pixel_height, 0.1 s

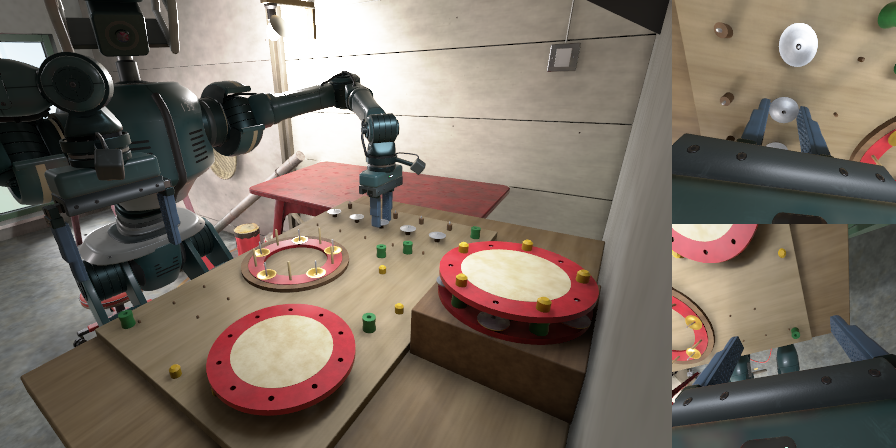R -284 212 432, 0 100 0, -64 0 -77, 110. L 91 337 803, 0 100 -1, -64 -1 -77, 35. Base. Camera 376, -2 40 92, 100 5 0

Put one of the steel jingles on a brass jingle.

L380213051500500500491 B500500500
